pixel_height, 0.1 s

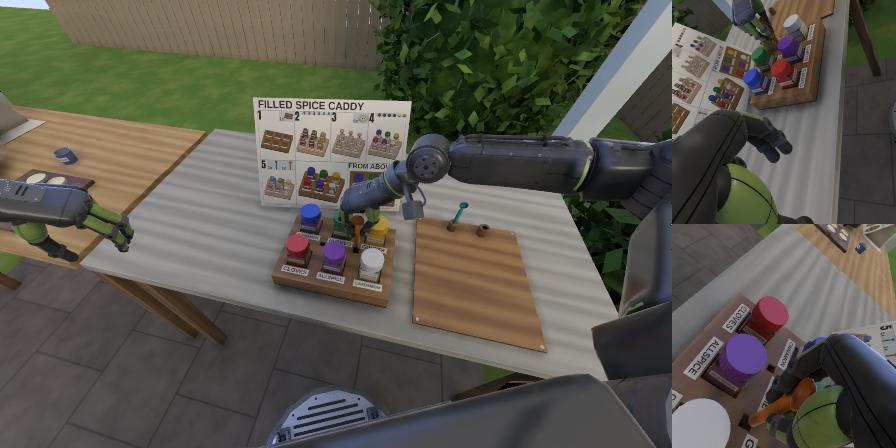R 47 449 357, -1 100 -2, -98 0 21, 5, tips 14 34 124, 24 54 125, 6 53 125, -10 43 58, -21 41 52. L -399 354 243, 0 100 -1, -94 0 -35, 61, tips 15 -9 125, 24 -85 126, 6 -85 126, -10 -40 66, -21 -39 60. Base. Head -11 50. Camera 565, 0 77 64, 100 0 0

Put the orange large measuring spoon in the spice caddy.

R356231107497508504495t501506499i499495498m500499499r500500500l500500500 L095247211500500500501t500500500i500500500m500499500r500500500l500500500 B500500500 E501500
